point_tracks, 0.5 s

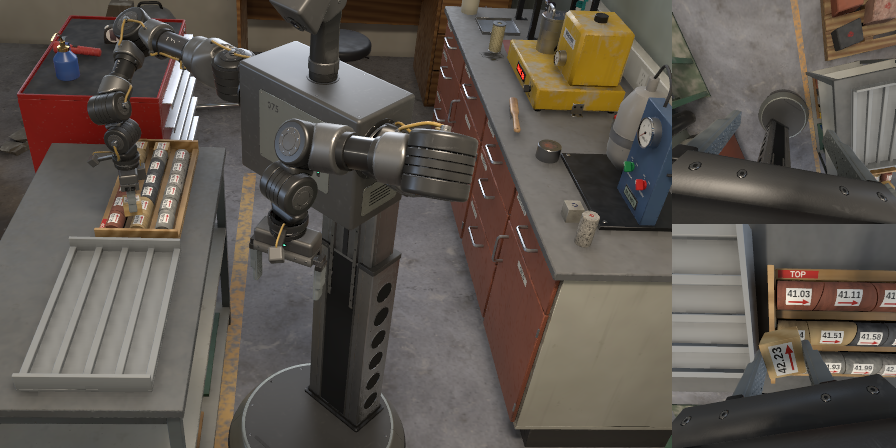R -555 -60 1972, -5 80 60, -28 -59 76, 45. L -89 105 1313, -5 79 61, -92 -28 28, 110. Base. Camera 2128, 5 -79 -61
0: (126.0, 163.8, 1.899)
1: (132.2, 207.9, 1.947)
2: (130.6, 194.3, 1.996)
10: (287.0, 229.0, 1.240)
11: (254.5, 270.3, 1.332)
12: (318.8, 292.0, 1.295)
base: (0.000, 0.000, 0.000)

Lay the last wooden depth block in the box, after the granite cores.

0: (144.0, 138.4, 2.005)
1: (144.3, 178.9, 2.059)
2: (152.5, 170.0, 2.096)
10: (287.1, 229.0, 1.240)
11: (254.6, 270.2, 1.332)
12: (318.9, 291.9, 1.295)
